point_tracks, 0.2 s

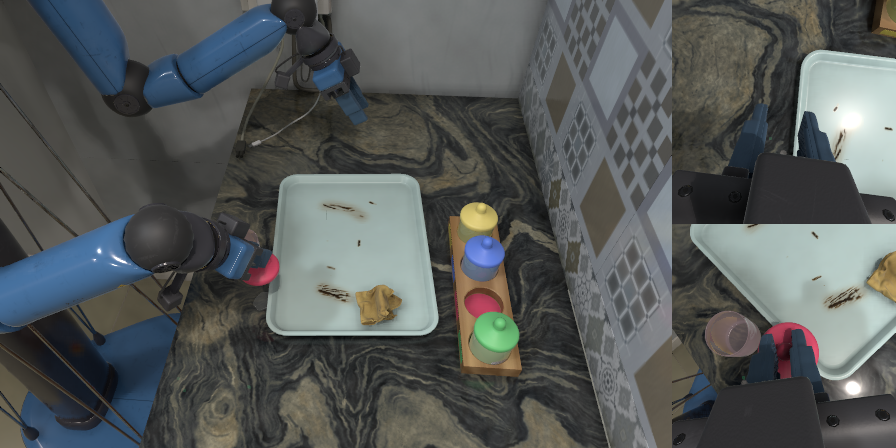R -123 47 799, 35 14 93, 82 43 -38, 16. L 43 -216 990, 50 60 63, -8 75 -65, 32. Base. Camera 752, -1 -66 -75
0: (210.5, 245.8, 0.688)
1: (246.3, 248.2, 0.806)
2: (264.2, 258.7, 0.792)
10: (325.3, 59.3, 0.915)
11: (357.1, 117.7, 0.973)
12: (358.4, 101.2, 1.007)
base: (0.000, 0.000, 0.000)

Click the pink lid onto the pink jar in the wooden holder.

0: (204.2, 234.9, 0.702)
1: (244.2, 241.0, 0.817)
2: (253.9, 246.6, 0.809)
